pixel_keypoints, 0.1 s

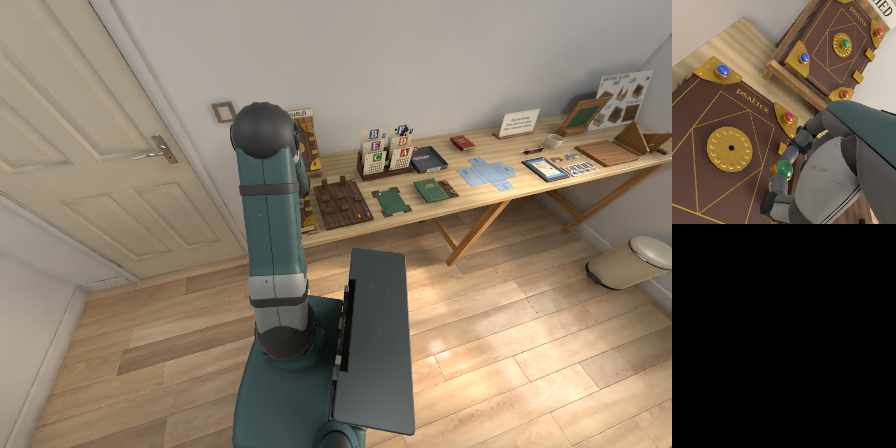R -141 -86 934, 1 62 79, -7 -78 62, 6, tips 18 31 107, 18 61 108, 7 44 63. Base. Head -82 52. Camera 774, 0 -62 -79

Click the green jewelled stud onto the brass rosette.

R451436514456470517456466508t500509495i502490494m500500500 B500500500 E501500
